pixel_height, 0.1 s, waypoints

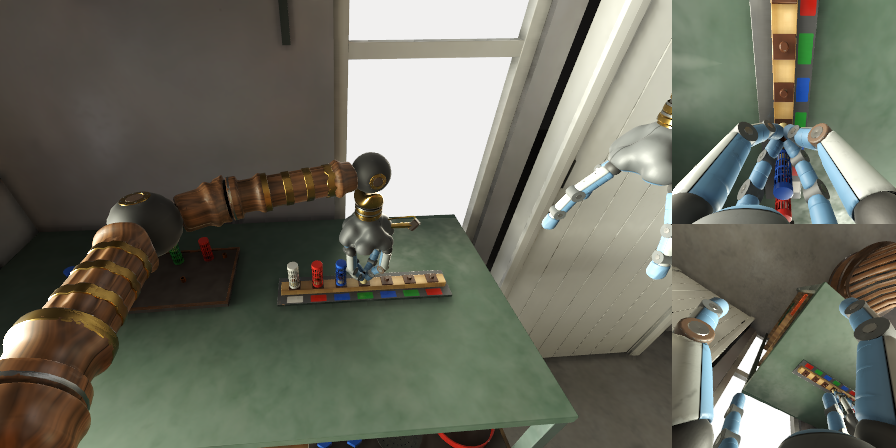R 496 352 456, 0 100 0, -99 0 10, 195, tips 0 -110 179, 109 0 179, 0 109 179, -109 0 179. L 72 598 582, 1 100 0, 76 -1 -65, 6, tips 0 11 179, 13 -1 178, 0 -15 180, -13 -1 179. Base. Camera 664, 0 61 79, 100 0 0

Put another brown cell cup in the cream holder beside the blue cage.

R615224312500500500500r500500500 L363271064501501501494t500491495i489499494m499514492r513500493 B499500500
